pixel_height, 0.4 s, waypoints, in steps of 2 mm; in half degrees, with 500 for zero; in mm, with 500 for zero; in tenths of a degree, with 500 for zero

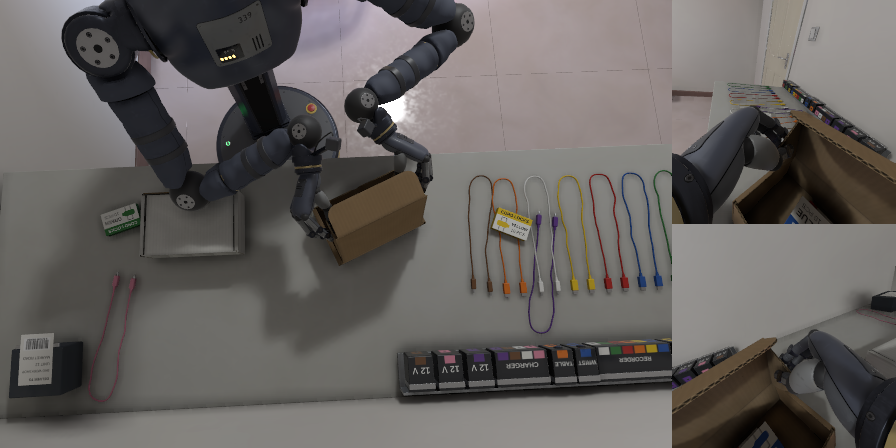R -3 818 100, 56 57 -60, -60 -23 -77, 0, tips 16 42 124, 22 60 128, 4 52 124, -12 48 122, -27 51 110. L 184 820 193, 12 57 -82, -97 23 1, 0, tips 19 -43 122, 22 -62 127, 4 -53 124, -13 -50 121, -28 -52 109. Base. Camera 1778, 1 99 14, 100 -1 0

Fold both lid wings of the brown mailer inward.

R330230479501499500500t500516493i498477491m500497499r500501500l500500500 L410191478501502500500t498484493i498517494m500505498r500499500l500500500 B500500500
